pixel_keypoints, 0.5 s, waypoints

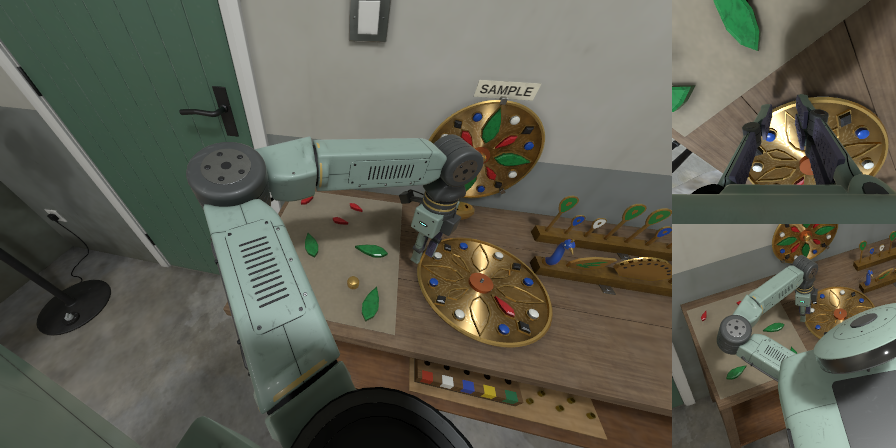R 206 67 610, 1 72 70, 73 -48 49, 30. Base. Camera 1307, 0 -72 -70

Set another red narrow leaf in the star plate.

R518434655512497633520481638 B500500500
